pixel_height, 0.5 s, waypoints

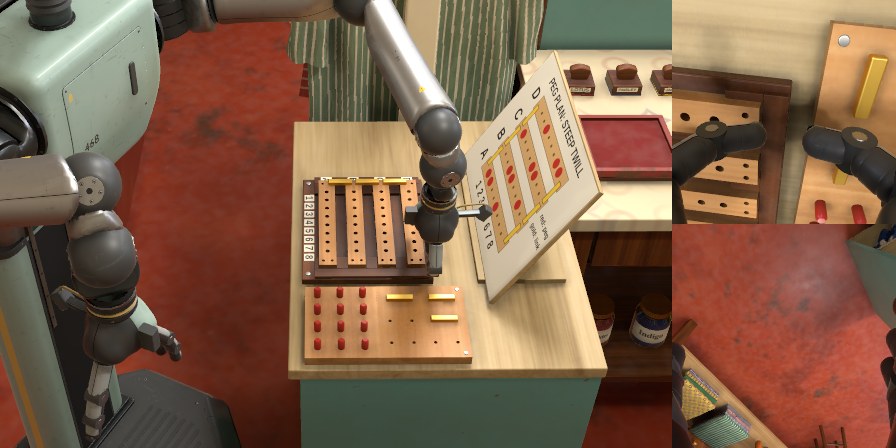R -254 1018 811, 0 100 0, 44 0 90, 126, tips 0 -75 145, 23 74 147, 0 74 147, -23 74 147. L 182 1257 1288, -1 100 8, 3 8 -100, 20, tips 0 20 129, 23 -102 129, 0 -18 131, -23 -100 132. Base. Camera 1300, 1 67 74, 100 -1 0

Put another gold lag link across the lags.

R127384281t500500500i500500500m500500500r500500500 L444305032500500499501t500500500i500500501m500500500r500497497 B500500500
